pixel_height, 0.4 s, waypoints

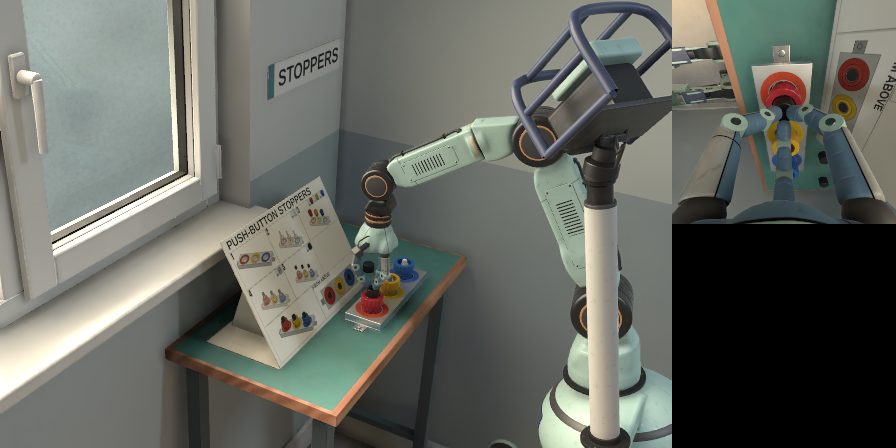R 133 902 1533, 1 100 0, -49 1 87, 8, tips 0 -11 147, 11 6 147, -11 6 147. Base. Camera 997, 2 44 90, 100 -5 0

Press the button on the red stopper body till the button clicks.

R372283087500500500492t500506499i493497498m507495498 B500500500
